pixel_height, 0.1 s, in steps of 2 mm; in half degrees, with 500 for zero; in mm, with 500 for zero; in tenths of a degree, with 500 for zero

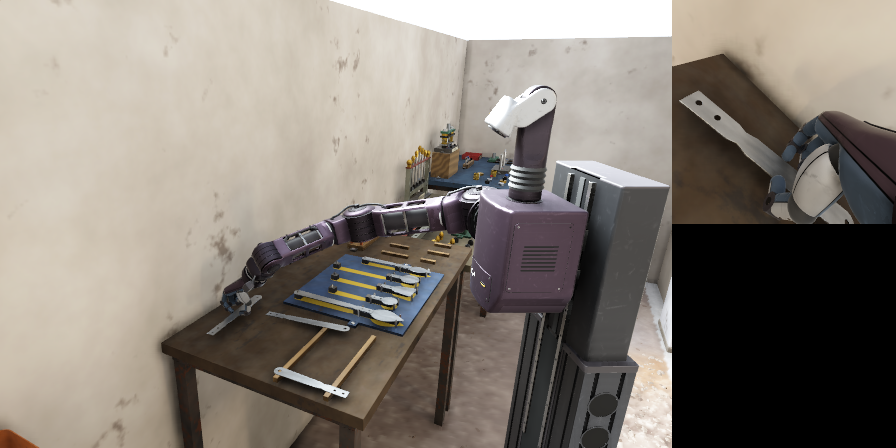R -256 613 1054, 0 100 0, -91 0 42, 10, tips 14 23 91, 15 53 92, 6 38 53, -8 35 48, -18 35 43. Base. Camera 1462, 0 32 95, 100 -1 0

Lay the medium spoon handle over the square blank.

R236312427500500500490t500503498i501495498m500500500r500500500l500500500
